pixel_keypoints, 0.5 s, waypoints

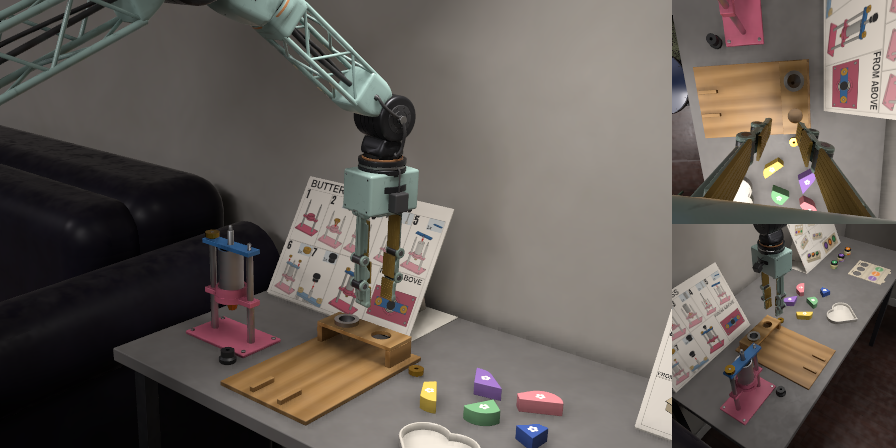R 77 127 1635, -3 96 29, 79 -15 59, 50. Camera 1539, 1 -96 -29

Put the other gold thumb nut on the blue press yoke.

R582582493569679491590663496
